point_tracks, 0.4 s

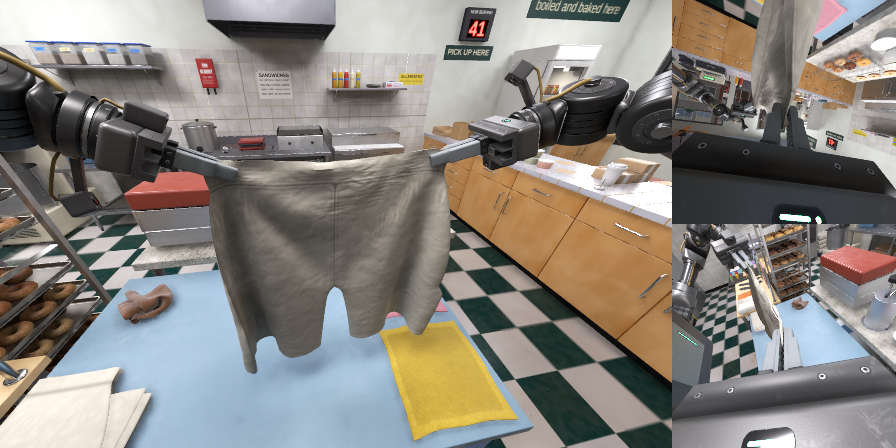R 172 -113 383, -94 26 24, 7 -52 85, 3. L -157 -76 324, 78 19 59, -46 -46 76, 9. Base. Head -12 32. Camera 1537, 0 -85 -52
0: (514.7, 132.4, 0.355)
1: (437.7, 159.0, 0.373)
2: (433.6, 155.3, 0.393)
10: (111.9, 135.5, 0.252)
11: (225.1, 167.6, 0.335)
12: (227.1, 173.3, 0.313)
base: (0.000, 0.000, 0.000)
head: (-0.201, 0.551)

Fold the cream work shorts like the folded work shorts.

0: (505.0, 157.6, 0.376)
1: (432.3, 181.2, 0.395)
2: (429.1, 177.3, 0.413)
10: (128.9, 169.0, 0.273)
11: (232.1, 192.5, 0.351)
12: (233.6, 197.3, 0.336)
head: (-0.200, 0.551)
